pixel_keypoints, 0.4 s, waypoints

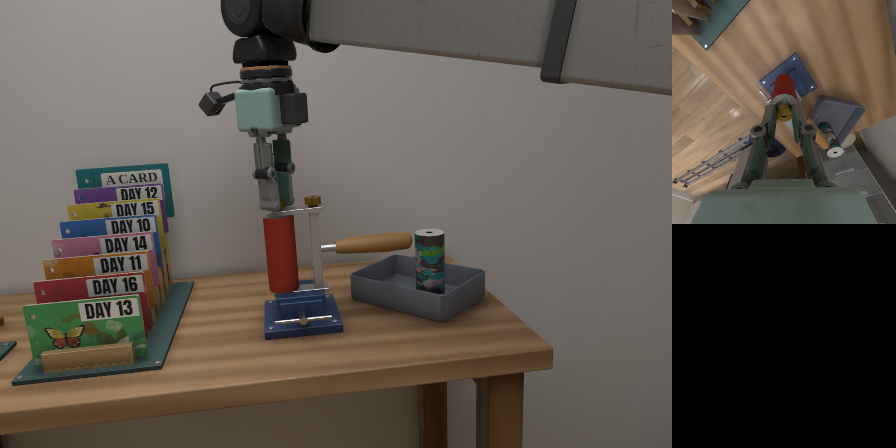R -76 -36 702, 6 97 24, 45 -24 86, 20. Camera 299, -6 -97 -24

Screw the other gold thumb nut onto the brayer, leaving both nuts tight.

R432315500430463494450452507
